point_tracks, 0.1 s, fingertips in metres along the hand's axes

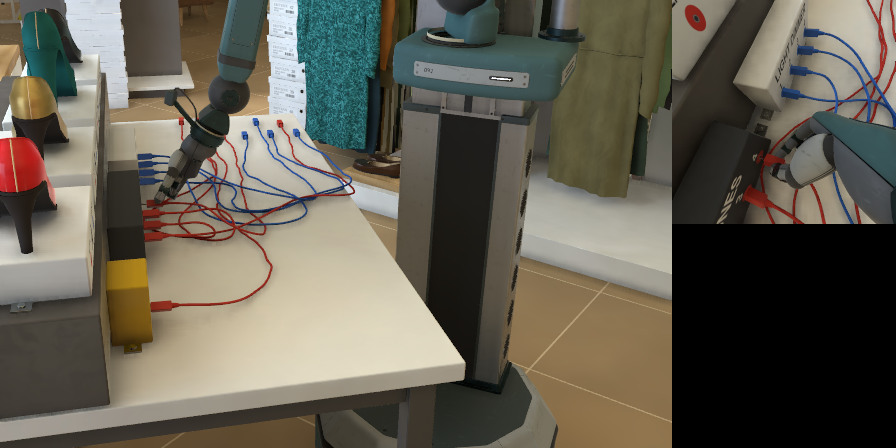R -328 -46 1536, -46 81 -36, -22 29 93, 0, tips 15 37 123, 17 59 125, 7 45 63. Base. Camera 628, 2 -91 -41
0: (192.4, 148.3, 1.580)
1: (158.7, 196.6, 1.527)
2: (158.5, 200.1, 1.546)
3 thumb: (0.015, 0.037, 0.123)
4 index: (0.017, 0.059, 0.125)
5 middle: (0.007, 0.045, 0.063)
base: (0.000, 0.000, 0.000)

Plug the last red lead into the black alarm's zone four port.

0: (187.5, 147.6, 1.575)
1: (153.6, 196.2, 1.523)
2: (153.7, 199.8, 1.542)
3 thumb: (0.019, 0.062, 0.112)
4 index: (0.021, 0.032, 0.112)
